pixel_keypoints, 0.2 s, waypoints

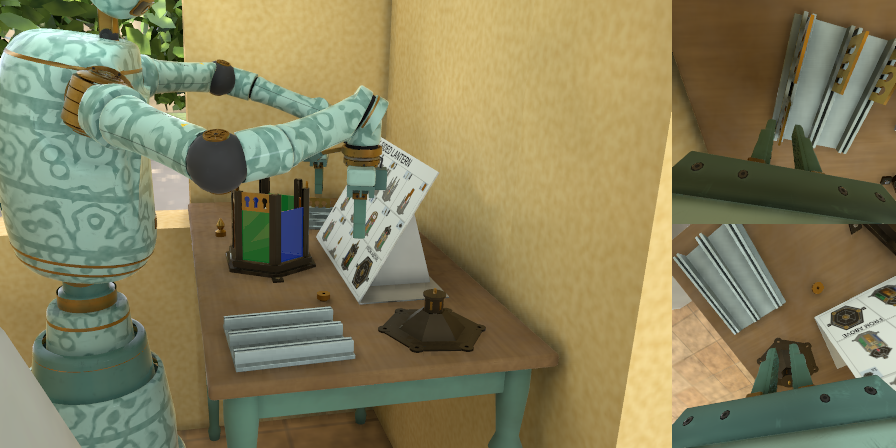R 41 10 1246, -2 96 30, 4 -29 96, 17. L -48 -101 1965, -3 96 28, -4 28 -96, 24. Base. Camera 1336, 2 -96 -29

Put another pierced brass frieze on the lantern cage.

R524408500522510500522501500 L481396504480461504480455504 B500501500
